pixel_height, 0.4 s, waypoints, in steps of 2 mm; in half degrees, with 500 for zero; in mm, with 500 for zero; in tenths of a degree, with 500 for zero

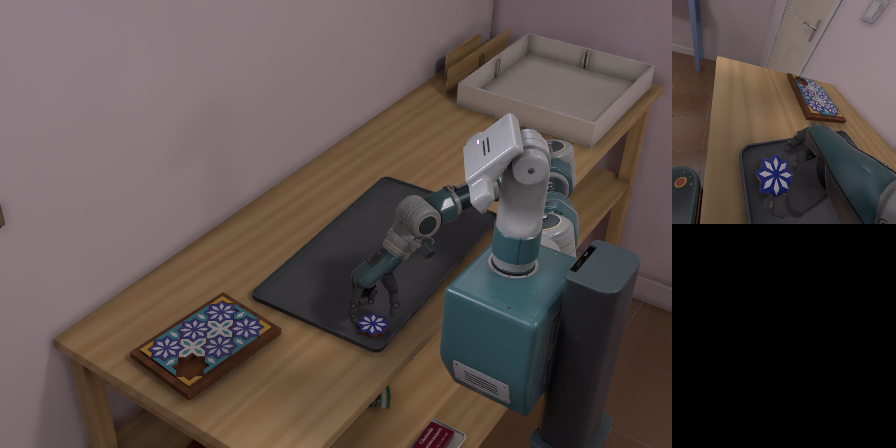R 76 1210 1398, 4 98 -20, -96 -2 -28, 46, tips 15 5 125, 15 88 125, 6 43 74, -10 40 66, -22 39 60. Base. Camera 2091, 0 58 82, 100 0 0

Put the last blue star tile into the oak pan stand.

R372320430500500500501t500500500i500500500m500500500r500500499l500500499 B500500500
